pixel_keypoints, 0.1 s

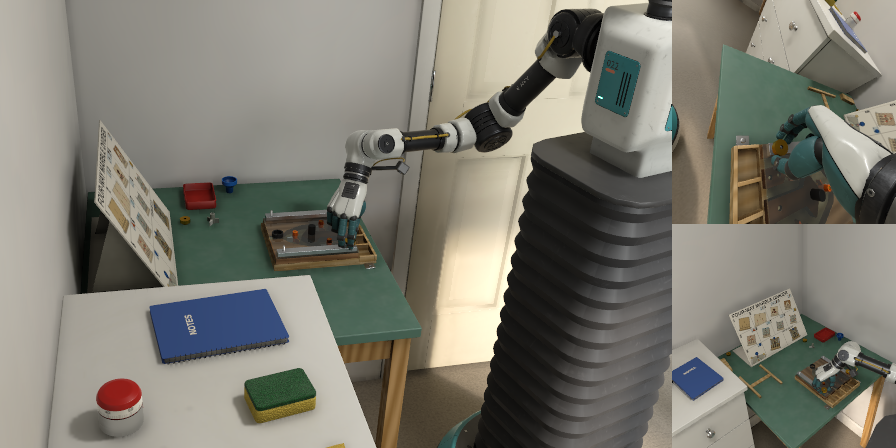R 33 37 1813, -7 86 50, -32 45 -83, 26, tips 15 26 124, 24 67 125, 6 68 125, -10 40 65, -22 39 58. Base. Camera 978, 6 -87 -49

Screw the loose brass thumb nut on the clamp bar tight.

R517454500512516498515529501t500500500i500500500m500500500r500500501l500500501
